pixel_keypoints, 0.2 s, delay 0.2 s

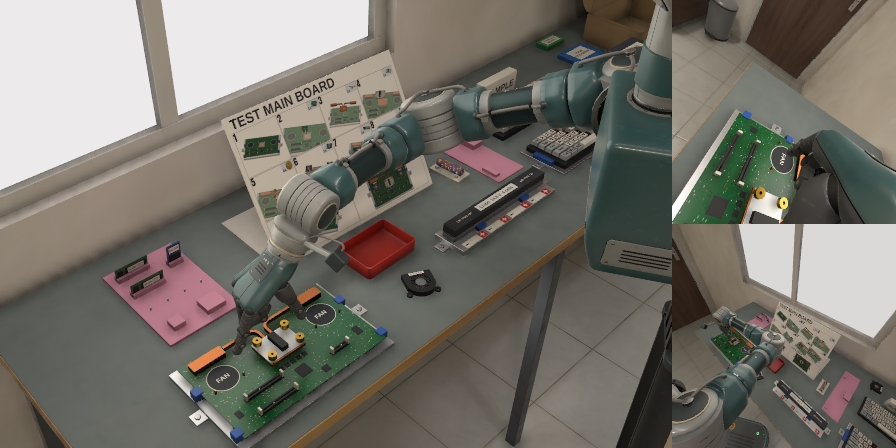R -104 167 1235, 7 74 66, -82 42 -38, 70, tips 15 -11 123, 16 105 124, 6 42 77, -10 40 66, -21 39 60. Base. Camera 1802, 0 -78 -63

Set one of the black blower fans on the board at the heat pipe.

R442561512464631506425658510t500515501i500486502m500501498r500500499l500500500 B500500500
